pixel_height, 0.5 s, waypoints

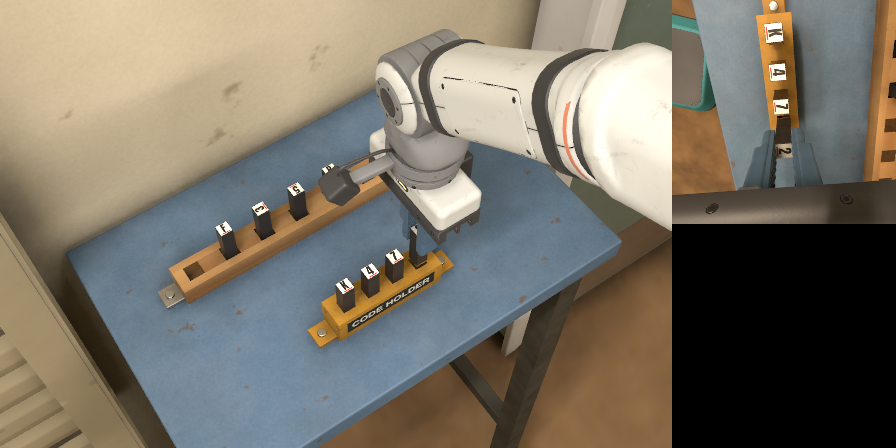R 54 765 484, 0 100 0, -55 0 84, 13. Camera 854, -3 84 55, 100 4 0

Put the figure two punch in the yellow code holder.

R418240075500500500487
